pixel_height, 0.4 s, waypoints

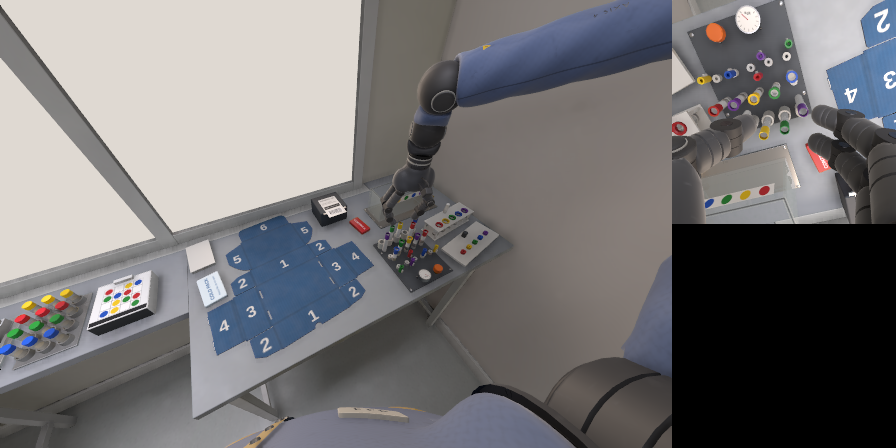R 209 474 514, 0 100 0, -99 0 -11, 52, tips 0 -38 177, 15 36 178, -15 36 178. Base. Camera 668, 0 71 71, 100 0 0

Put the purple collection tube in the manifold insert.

R391222149501519501467t500517499i500484499m500484499 B500500500
